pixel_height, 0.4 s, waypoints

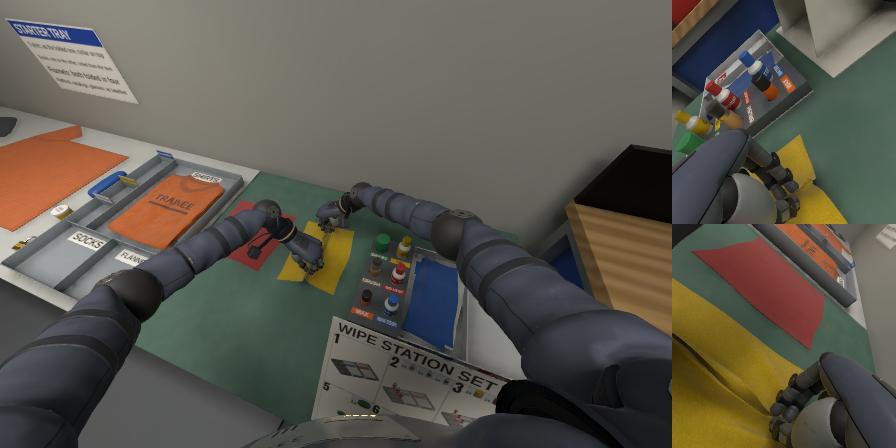R -29 673 538, -1 100 1, -93 -2 36, 0, tips 16 39 122, 21 53 125, 4 55 125, -13 50 122, -28 52 109. L -80 645 361, 2 100 -1, -94 2 35, 0, tips 16 -37 123, 21 -52 125, 4 -52 125, -12 -47 121, -27 -49 109. Base. Head -8 50. Camera 687, 0 77 64, 100 0 0

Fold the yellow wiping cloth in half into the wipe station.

R327229015499500499500t500507498i500494498m500498499r500499500l500499500 L308268043500500500499t501491497i499507497m500503499r500500500l500500500 B500500500 E501500
